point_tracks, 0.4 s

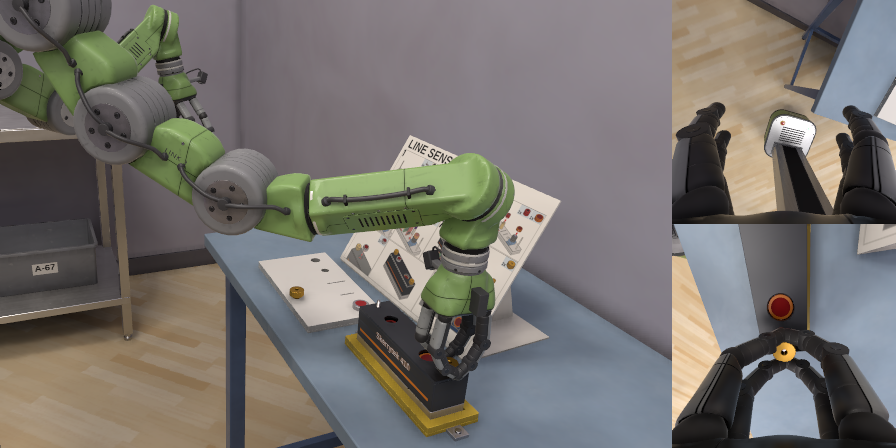R 155 192 897, -6 93 37, 92 -9 38, 0, tips 19 -2 145, 18 4 144, -18 4 147, -18 -3 144. L -347 -202 1521, 15 91 38, 71 16 -69, 126, tips 18 74 147, 18 -74 147, -18 -74 147, -18 74 147. Base. Camera 598, 6 -92 -38
0: (459.4, 284.8, 0.852)
1: (441.5, 363.5, 0.893)
2: (454.0, 361.0, 0.900)
3: (0.019, -0.002, 0.145)
4: (0.018, 0.004, 0.144)
5: (-0.018, 0.004, 0.147)
6: (-0.018, -0.003, 0.144)
10: (173.7, 85.4, 1.475)
11: (204.1, 138.8, 1.470)
12: (169.8, 134.3, 1.571)
13: (0.018, 0.074, 0.147)
14: (0.018, -0.074, 0.147)
15: (-0.018, -0.074, 0.147)
16: (-0.018, 0.074, 0.147)
base: (0.000, 0.000, 0.000)

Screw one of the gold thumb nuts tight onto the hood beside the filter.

0: (458.2, 284.0, 0.852)
1: (439.9, 359.1, 0.902)
2: (453.5, 364.0, 0.893)
3: (0.018, 0.018, 0.132)
4: (0.018, -0.023, 0.126)
5: (-0.018, -0.029, 0.124)
6: (-0.018, 0.025, 0.125)
10: (173.6, 85.5, 1.476)
11: (204.0, 138.8, 1.471)
12: (169.7, 134.3, 1.571)
